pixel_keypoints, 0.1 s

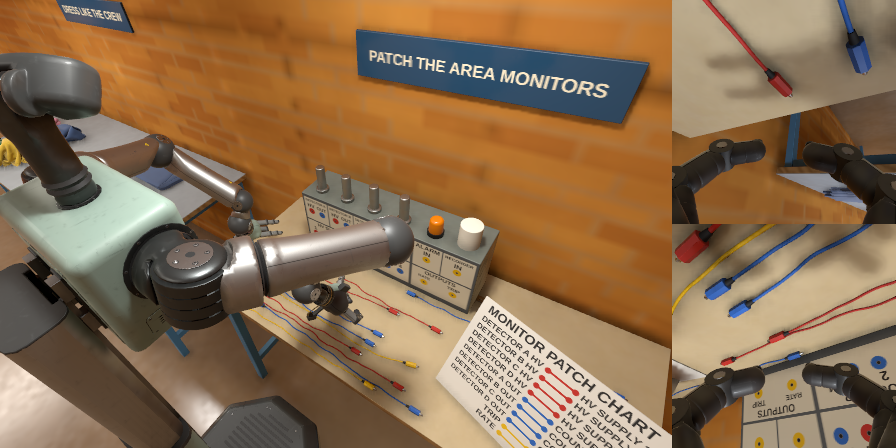R 56 251 1125, 57 36 74, -44 -62 65, 27, tips 0 -23 129, 23 103 129, 0 21 131, -23 103 129. L -320 47 1445, -2 22 98, -94 31 -9, 26, tips 0 23 129, 23 -103 129, 0 -21 131, -23 -102 129. Base. Camera 1071, -9 -73 -68

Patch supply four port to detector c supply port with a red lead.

R498609512524630512516612512t500500500i500500501m500501500r500500499 L417504506414518503425511507t500500500i500500500m500499500r500500500 B500500500
